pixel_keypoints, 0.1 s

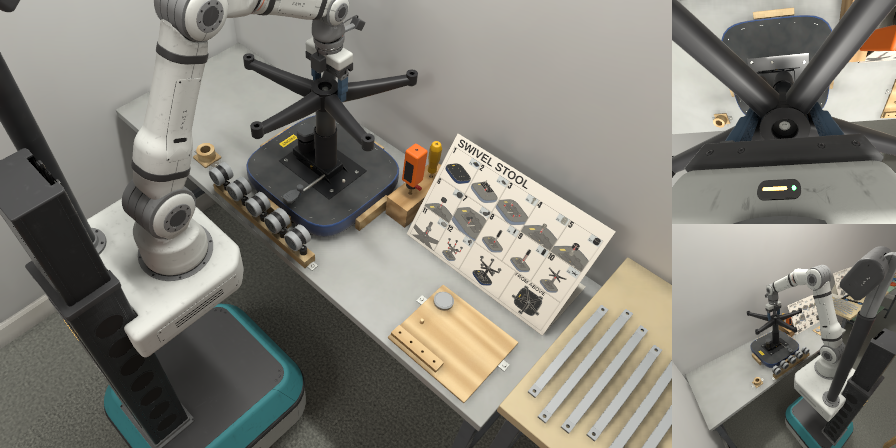R -16 -326 1473, 0 62 78, 71 55 -44, 75. Base. Camera 1965, 0 -62 -79

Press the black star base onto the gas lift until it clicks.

R492244508480293506504317509 B500500500
